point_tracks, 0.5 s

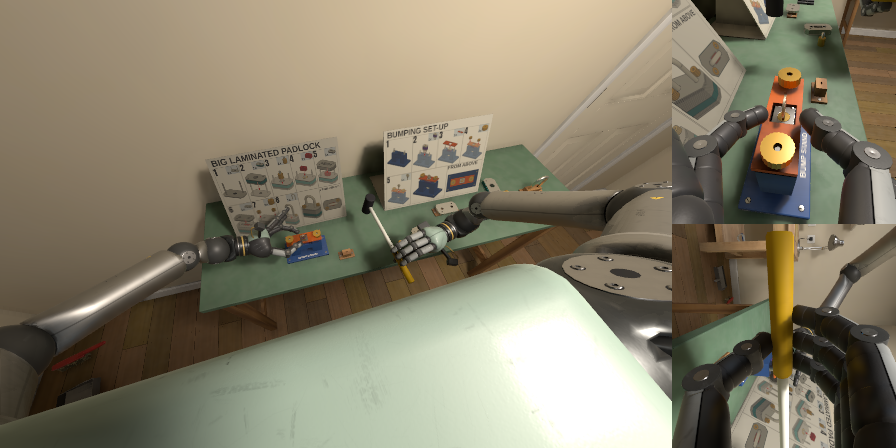R 186 96 654, -89 45 -11, -10 -42 -90, 12, tips 0 -17 144, 23 14 146, 0 13 145, -23 11 146. L -129 45 725, 89 -12 44, 34 82 -46, 26, tips 0 23 145, 23 -101 131, 0 -21 147, -23 -103 129. Base. Head -16 58. Camera 1600, 0 -52 -85
0: (433.2, 237.2, 0.667)
1: (398.0, 257.5, 0.669)
2: (399.7, 254.3, 0.640)
3: (0.000, -0.017, 0.144)
4: (0.023, 0.014, 0.146)
5: (0.000, 0.013, 0.145)
6: (-0.023, 0.011, 0.146)
10: (256.4, 242.8, 0.673)
11: (296.9, 243.0, 0.715)
12: (293.3, 230.9, 0.736)
13: (0.000, 0.023, 0.145)
14: (0.023, -0.101, 0.131)
15: (0.000, -0.021, 0.147)
16: (-0.023, -0.103, 0.129)
base: (0.000, 0.000, 0.000)
head: (-0.286, 1.021)

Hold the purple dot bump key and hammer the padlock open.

0: (426.3, 213.5, 0.740)
1: (394.6, 231.2, 0.738)
2: (395.0, 228.3, 0.721)
3: (0.000, 0.004, 0.135)
4: (0.023, -0.001, 0.139)
5: (0.000, 0.004, 0.142)
6: (-0.023, 0.006, 0.144)
10: (256.3, 242.6, 0.674)
11: (296.9, 242.8, 0.715)
12: (293.2, 230.8, 0.736)
13: (0.000, 0.022, 0.145)
14: (0.023, -0.103, 0.128)
16: (-0.023, -0.102, 0.130)
head: (-0.284, 1.019)
